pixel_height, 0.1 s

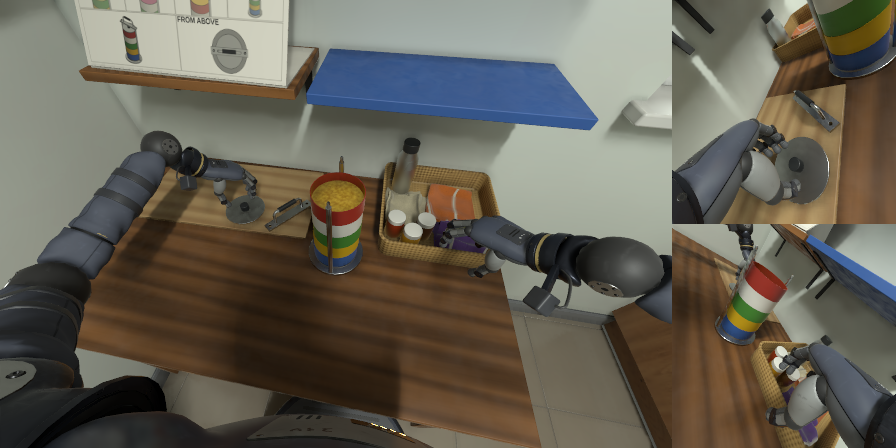R 247 449 270, -14 97 20, -54 -24 80, 59, tips 15 10 125, 24 84 126, 7 84 126, -10 40 66, -21 39 60. L -267 531 504, 0 100 0, -85 0 -53, 49, tips 15 -15 124, 21 -79 125, 4 -79 125, -13 -80 122, -28 -82 109. Base. Head 8 52. Camera 596, 0 79 62, 100 0 0

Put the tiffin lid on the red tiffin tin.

R459255148t500500500i500500500m500500500r500500500l500500499 L240199058500500500497t500498500i500502500m500501500r500503500l500503500 B500500500 E501500
